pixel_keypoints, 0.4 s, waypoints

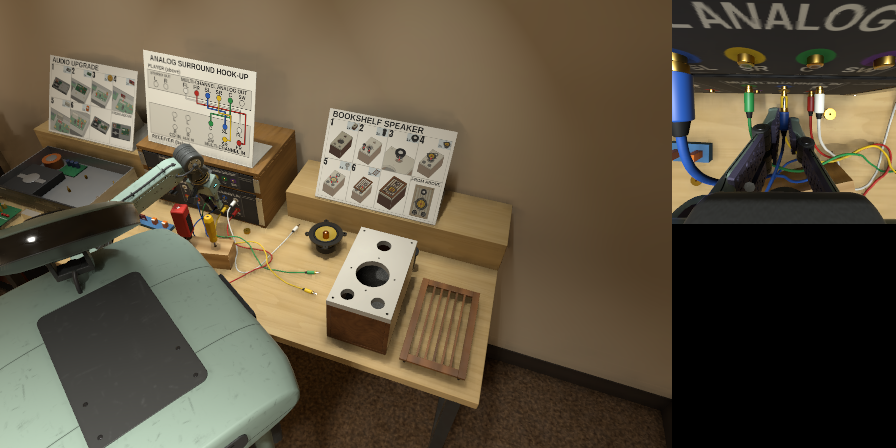R -411 -71 1541, 10 50 86, 94 23 -25, 11. Base. Camera 1921, 1 -73 -68

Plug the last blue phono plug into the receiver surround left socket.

R370435506379463505385465507 B500500500
